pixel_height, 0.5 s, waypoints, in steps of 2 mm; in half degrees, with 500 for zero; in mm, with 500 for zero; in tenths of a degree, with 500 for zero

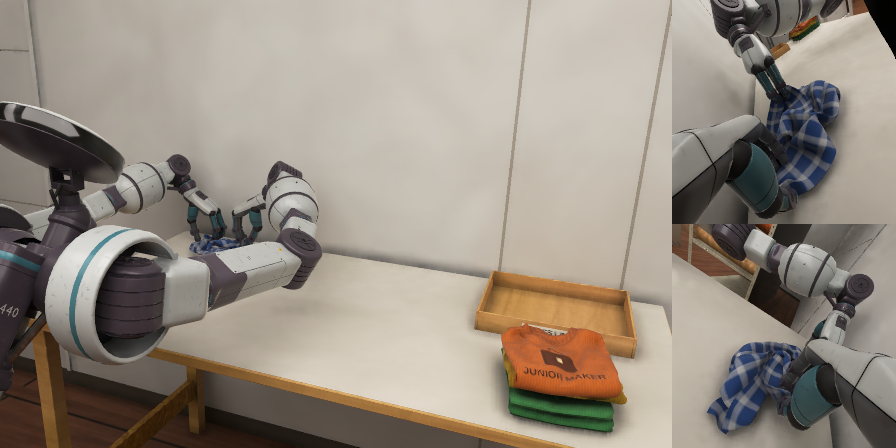R -265 633 1827, -3 100 2, -91 -3 40, 0, tips 21 51 150, 30 69 153, 6 66 152. L -426 667 1956, 0 100 0, -96 0 28, 38, tips 22 -29 153, 30 -89 155, 6 -85 154. Base. Camera 1487, 1 30 96, 100 -3 0

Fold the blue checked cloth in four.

R246241427t502513495i500491497m500498499 L204238408500500501486t500493500i500508500m500508500 B500500500
